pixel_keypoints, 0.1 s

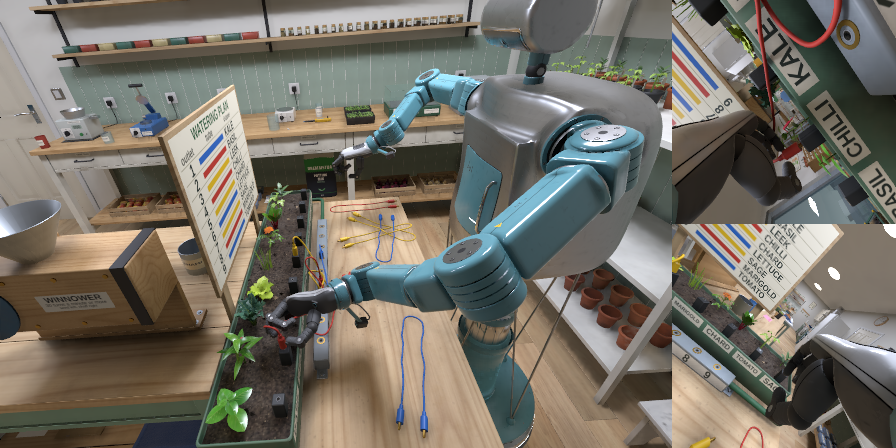R 29 -166 1140, -30 81 51, -95 -23 -19, 12, tips 17 28 106, 18 66 108, 6 44 74. L -109 223 606, -46 59 -67, 88 23 -41, 10, tips 18 -30 106, 18 -66 107, 7 -44 74. Base. Camera 652, -7 -84 -54

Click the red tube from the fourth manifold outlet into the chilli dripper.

R518382500512432501502426499t500499501i500500500m500500500 L474604501449676493434666499t500500500i500499501m500500500 B500500500
